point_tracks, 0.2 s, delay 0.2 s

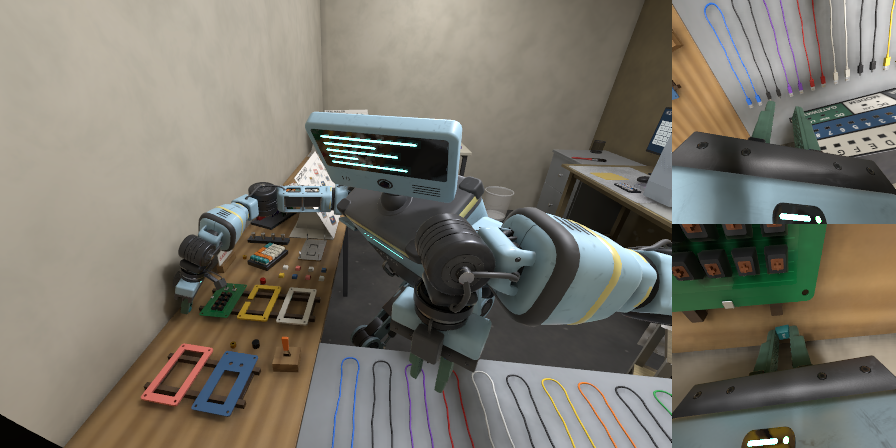R -444 246 904, -34 84 42, 4 46 -89, 17. L 133 216 436, 2 88 47, 79 27 -54, 26. Base. Camera 645, -1 -89 -46
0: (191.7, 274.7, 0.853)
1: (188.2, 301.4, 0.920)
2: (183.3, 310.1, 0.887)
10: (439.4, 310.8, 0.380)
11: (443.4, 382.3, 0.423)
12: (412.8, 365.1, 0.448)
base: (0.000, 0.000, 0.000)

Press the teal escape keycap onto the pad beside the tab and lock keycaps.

0: (191.9, 271.1, 0.844)
1: (187.5, 299.9, 0.905)
2: (184.7, 304.7, 0.887)
10: (439.2, 311.0, 0.380)
11: (443.2, 382.4, 0.423)
12: (412.6, 365.2, 0.448)
